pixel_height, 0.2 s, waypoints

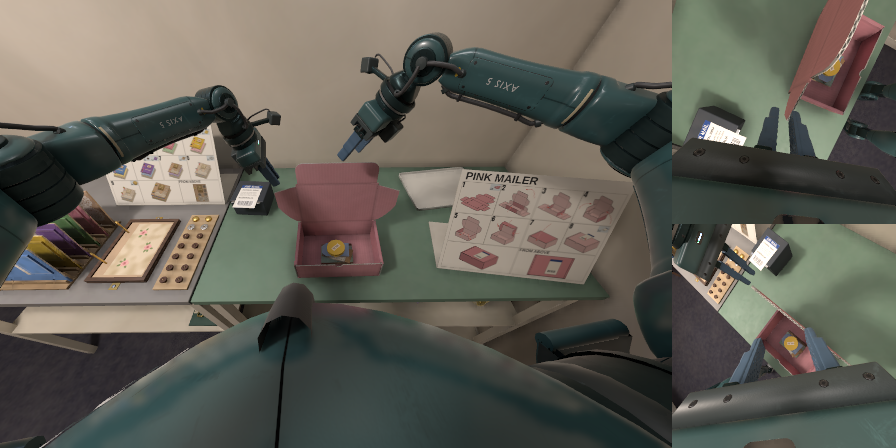R 36 279 446, -50 85 18, 58 18 79, 55. L -167 386 481, 33 94 7, 20 1 -98, 15. Base. Head -9 50. Camera 627, 0 77 64, 100 0 0

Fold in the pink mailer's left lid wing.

R351148348507482503500 L275178224500514501500 B500500500 E500500
